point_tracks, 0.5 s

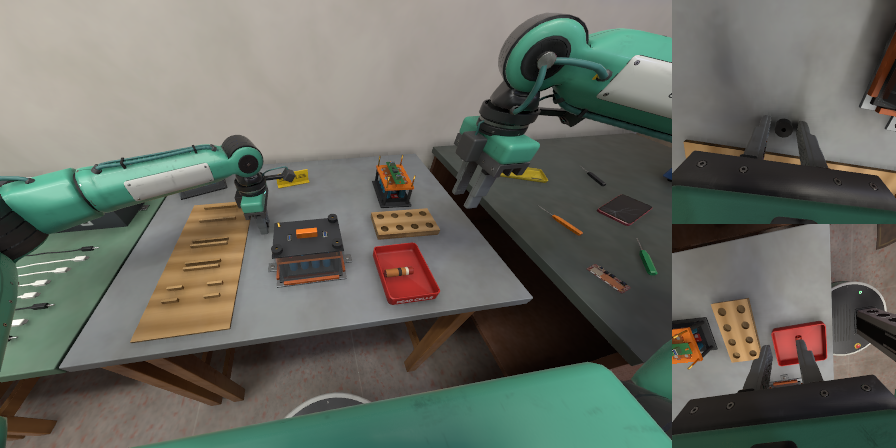R 240 -55 413, 0 71 70, 15 69 -70, 31. L -200 1 627, 0 70 71, 15 70 -70, 34. Base. Head -8 45. Camera 457, 0 -71 -71
0: (498.2, 127.7, 0.329)
1: (457.7, 185.5, 0.431)
2: (473.1, 202.2, 0.395)
10: (252.3, 188.7, 0.542)
11: (262.8, 230.5, 0.608)
12: (264.3, 217.0, 0.646)
base: (0.000, 0.000, 0.000)
head: (-0.144, 0.779)

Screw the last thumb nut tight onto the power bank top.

0: (498.2, 127.7, 0.329)
1: (457.8, 185.5, 0.431)
2: (473.2, 202.2, 0.395)
10: (252.2, 188.8, 0.542)
11: (263.3, 226.1, 0.620)
12: (263.8, 221.1, 0.634)
head: (-0.142, 0.779)
